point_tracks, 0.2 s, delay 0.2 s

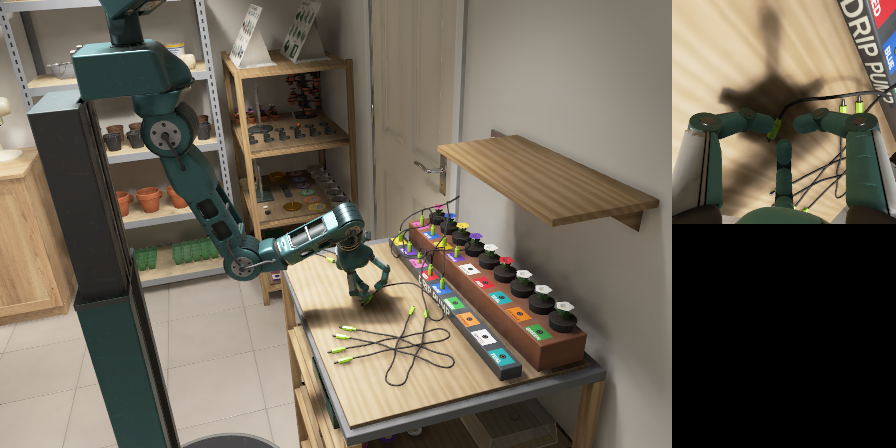R 92 178 1411, 42 85 33, 47 11 -88, 26, tips 0 -21 137, 18 10 136, -18 11 136. Base. Camera 808, -5 -90 -43
0: (351.5, 253.1, 1.371)
1: (365.8, 289.5, 1.431)
2: (375.0, 293.4, 1.391)
3: (0.000, -0.021, 0.137)
4: (0.018, 0.010, 0.136)
5: (-0.018, 0.011, 0.136)
base: (0.000, 0.000, 0.000)

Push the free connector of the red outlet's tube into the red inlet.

0: (352.9, 259.3, 1.379)
1: (368.1, 294.8, 1.439)
2: (377.9, 298.2, 1.399)
4: (0.018, 0.011, 0.137)
5: (-0.018, 0.011, 0.137)
